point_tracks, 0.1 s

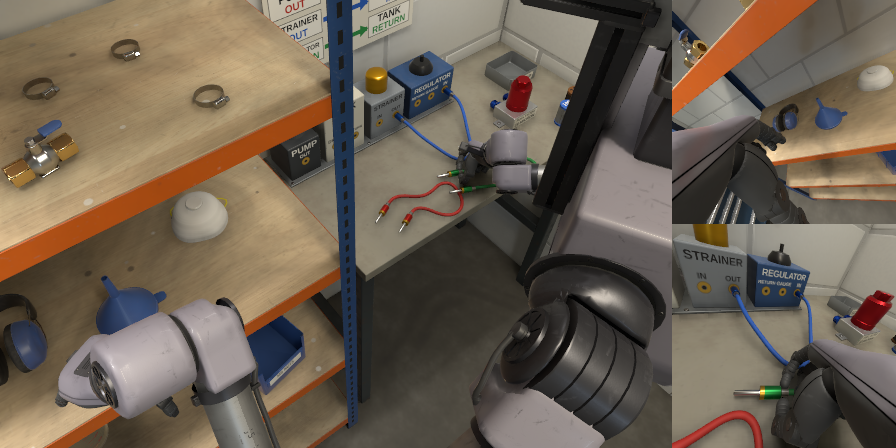R 307 -121 1368, -31 61 73, 18 -71 68, 4, tips 16 33 108, 22 60 110, 5 43 74, -11 40 66, -27 38 59. L -252 203 682, 3 63 78, 89 34 -31, 96, tips 15 12 123, 26 -105 124, 5 -106 125, -16 -106 122, -40 -102 103. Base. Camera 996, -4 -63 -78
0: (483.2, 139.5, 1.280)
1: (458.6, 177.6, 1.359)
2: (458.9, 171.2, 1.376)
3: (0.016, 0.033, 0.108)
4: (0.022, 0.060, 0.110)
5: (0.005, 0.043, 0.074)
6: (-0.011, 0.040, 0.066)
7: (-0.027, 0.038, 0.059)
10: (95.3, 341.8, 0.589)
11: (168.5, 407.2, 0.664)
12: (96.2, 366.8, 0.701)
13: (0.015, 0.012, 0.123)
14: (0.026, -0.105, 0.124)
15: (0.005, -0.106, 0.125)
16: (-0.016, -0.106, 0.122)
17: (-0.040, -0.102, 0.103)
base: (0.000, 0.000, 0.000)

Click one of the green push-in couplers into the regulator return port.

0: (483.1, 139.7, 1.281)
1: (458.6, 178.0, 1.359)
2: (458.9, 171.3, 1.377)
3: (0.016, 0.032, 0.109)
4: (0.022, 0.061, 0.110)
5: (0.005, 0.043, 0.075)
6: (-0.011, 0.040, 0.067)
10: (95.3, 341.9, 0.589)
11: (168.5, 407.3, 0.664)
12: (96.2, 366.9, 0.701)
